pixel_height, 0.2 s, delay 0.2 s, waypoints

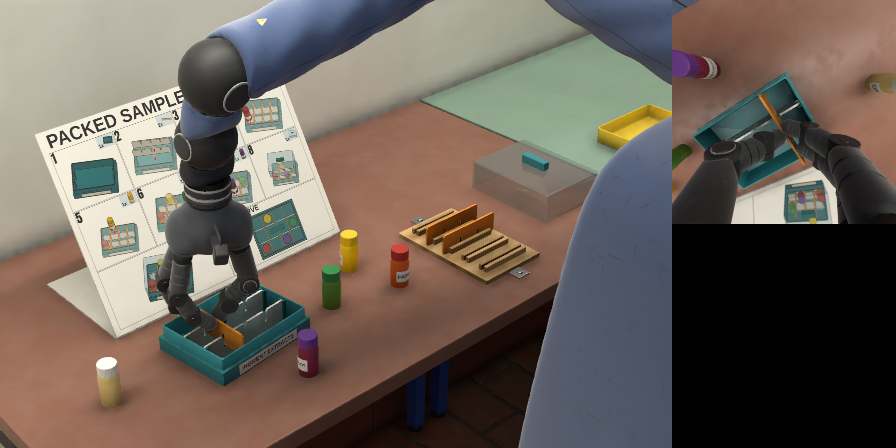R -181 852 1242, -5 100 5, -97 -4 -23, 4, tips 0 -9 175, 15 6 176, -15 29 178. Camera 916, -1 50 87, 100 2 0

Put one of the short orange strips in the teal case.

R211322044497500498496t500504498i500491496m500500500
